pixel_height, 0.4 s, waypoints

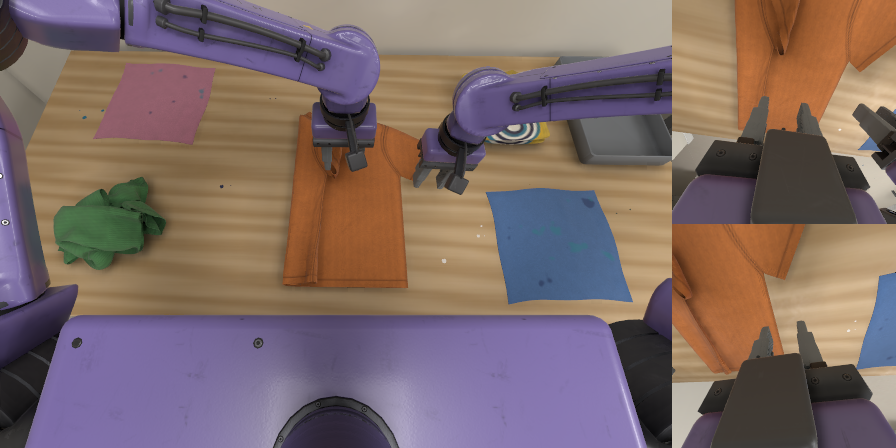R 182 547 314, -9 100 -1, 100 9 -1, 36. L 12 495 324, 0 100 0, 100 0 -1, 42. Base. Head 0 68. Camera 652, 0 93 37, 100 0 0

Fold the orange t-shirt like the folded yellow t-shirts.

R427138072501500490500 L351200162500500500500 B500500500
